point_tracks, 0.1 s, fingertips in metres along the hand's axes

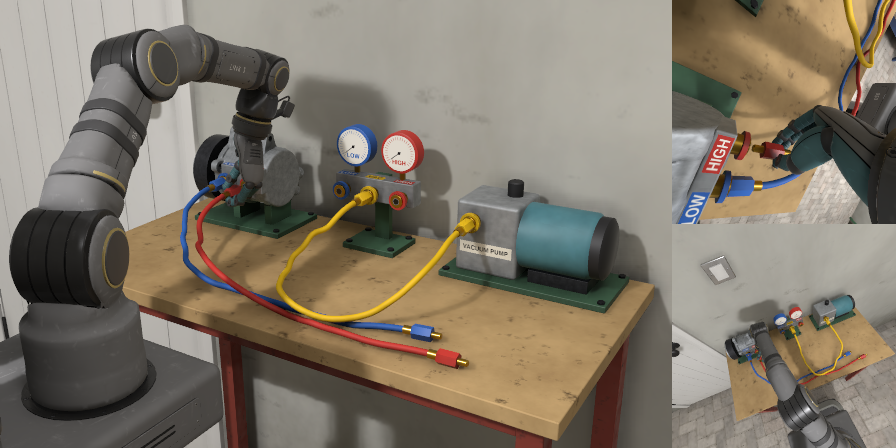R -175 -54 1357, -53 51 68, 26 86 -44, 10, tips 5 26 104, 18 47 106, 4 51 106. Base. Camera 513, -2 -94 -35
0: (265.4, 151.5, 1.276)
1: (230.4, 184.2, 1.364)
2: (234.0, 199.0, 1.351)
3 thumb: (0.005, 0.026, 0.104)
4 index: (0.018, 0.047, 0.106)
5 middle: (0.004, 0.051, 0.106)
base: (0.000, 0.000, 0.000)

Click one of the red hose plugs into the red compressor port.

0: (267.8, 150.6, 1.279)
1: (233.3, 185.7, 1.365)
2: (235.7, 195.6, 1.356)
3 thumb: (0.017, 0.060, 0.089)
4 index: (0.016, 0.026, 0.095)
5 middle: (0.004, 0.037, 0.100)
